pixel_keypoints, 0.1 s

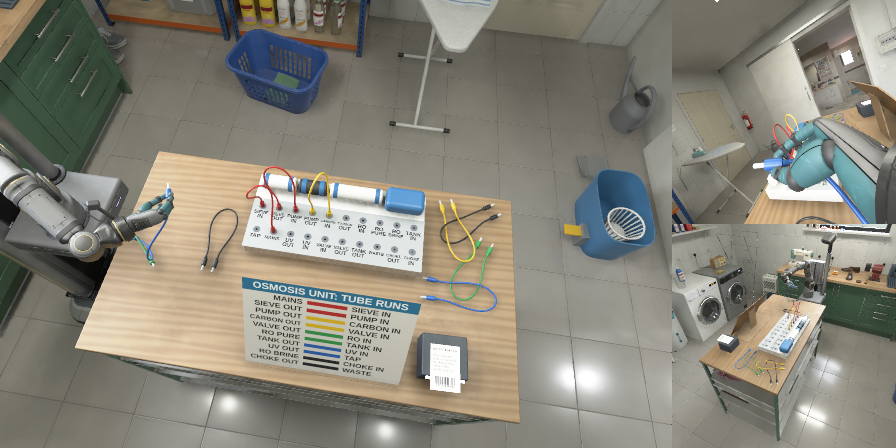R -433 -72 1065, 25 -69 67, 97 14 -22, 1, tips 9 30 103, 16 49 105, 5 38 53. Base. Camera 1191, 2 -45 -89

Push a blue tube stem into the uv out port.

R293515446328464442332467443t506520492i500482491m500500500 B500500500
